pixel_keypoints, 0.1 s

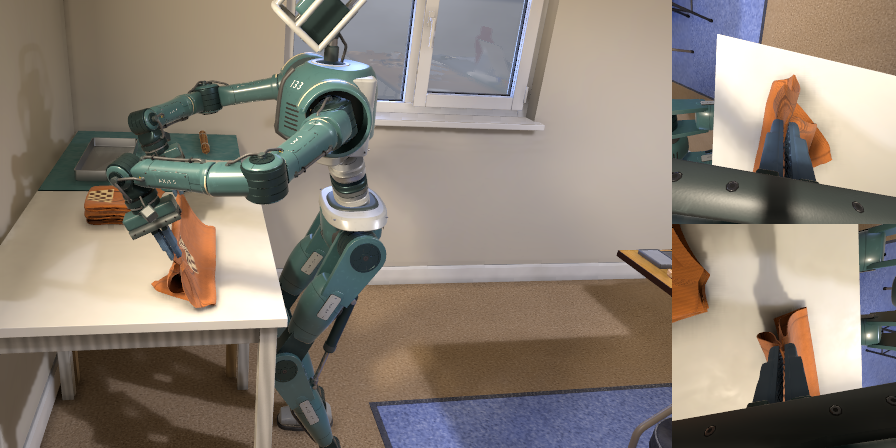R -436 -92 1715, 32 84 44, 93 -37 4, 4. L -355 63 1366, 36 82 44, -91 40 -1, 4. Base. Camera 1526, 8 -92 -39

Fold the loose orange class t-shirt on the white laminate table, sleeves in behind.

R322392500336453500347447501 L311475500332547500344538500 B500500500
